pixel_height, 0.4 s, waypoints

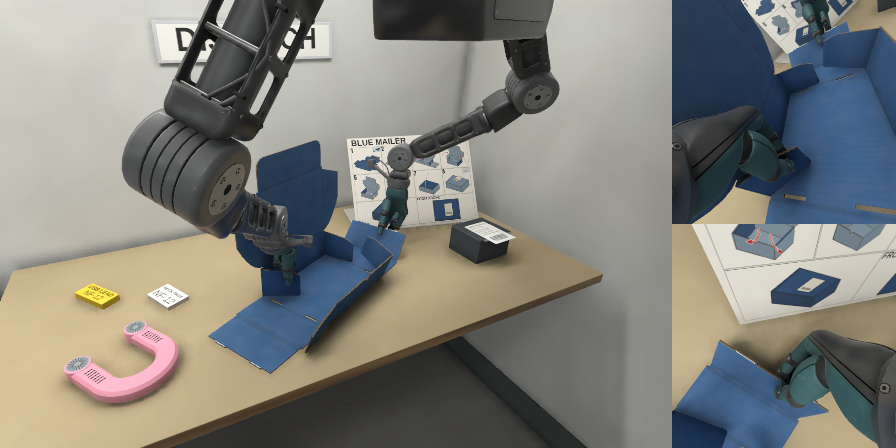R 132 527 1046, -41 70 -59, 40 72 57, 0, tips 15 39 124, 23 52 126, 7 53 124, -10 41 58. L -111 526 802, -1 100 1, -10 1 -100, 0, tips 17 -41 124, 17 -52 125, 6 -45 63, -10 -43 56. Base. Camera 577, 0 43 90, 100 0 0

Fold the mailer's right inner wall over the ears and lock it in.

R379225076515500489500t501515494i498491496m499495497r500501498 L288283040498500500501t500479491i503520491m500500500r500501500 B500500500
